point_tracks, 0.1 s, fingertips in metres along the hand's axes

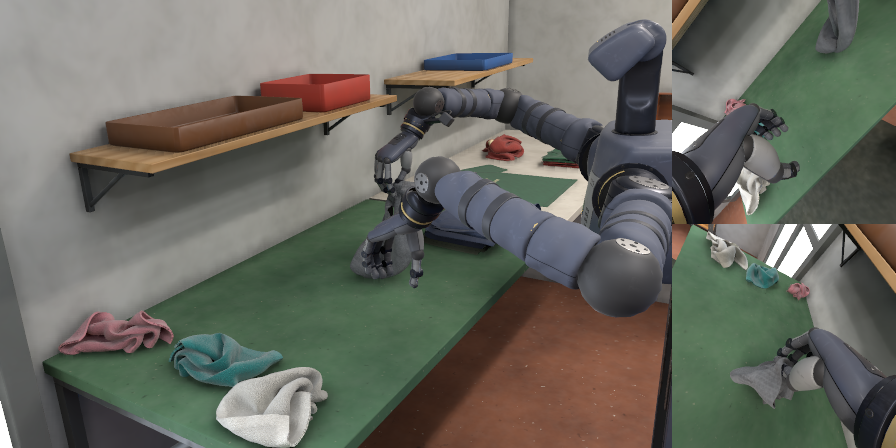R 144 -81 1523, 6 95 31, -90 19 -40, 0, tips 17 51 119, 26 60 125, 4 57 124, -12 54 122, -27 56 109. L 114 90 1134, 5 95 32, 64 22 -74, 52, tips 15 -13 124, 21 -80 125, 4 -80 125, -13 -81 122, -27 -83 109. Base. Camera 647, -5 -95 -32
0: (393.8, 139.4, 1.486)
1: (398.8, 188.4, 1.527)
2: (391.6, 189.8, 1.519)
3 thumb: (0.017, 0.051, 0.119)
4 index: (0.026, 0.060, 0.125)
5 middle: (0.004, 0.057, 0.124)
6 ring: (-0.012, 0.054, 0.122)
7 little: (-0.027, 0.056, 0.109)
10: (397.3, 209.3, 1.096)
11: (413.5, 279.2, 1.108)
12: (384.9, 268.1, 1.161)
13 thumb: (0.015, -0.013, 0.124)
14 index: (0.021, -0.080, 0.125)
15 middle: (0.004, -0.080, 0.125)
16 ring: (-0.013, -0.081, 0.122)
17 little: (-0.027, -0.083, 0.109)
base: (0.000, 0.000, 0.000)

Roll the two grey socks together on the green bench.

0: (396.6, 123.6, 1.471)
1: (400.7, 173.7, 1.512)
2: (393.0, 174.7, 1.506)
3 thumb: (0.021, 0.078, 0.101)
4 index: (0.020, 0.037, 0.115)
5 middle: (0.005, 0.047, 0.119)
7 little: (-0.027, 0.057, 0.109)
10: (397.5, 209.0, 1.096)
11: (413.7, 279.0, 1.108)
12: (385.0, 267.8, 1.161)
13 thumb: (0.015, -0.014, 0.124)
15 middle: (0.004, -0.079, 0.125)
